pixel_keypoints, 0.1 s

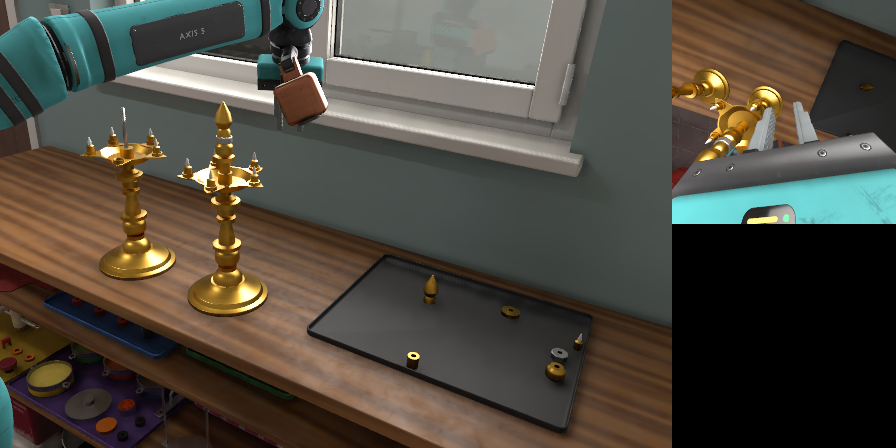R -85 -186 1028, -7 78 63, 100 4 6, 27. Base. Camera 622, 6 -90 -42

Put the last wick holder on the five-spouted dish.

R492285497475376494501378495 B500500500
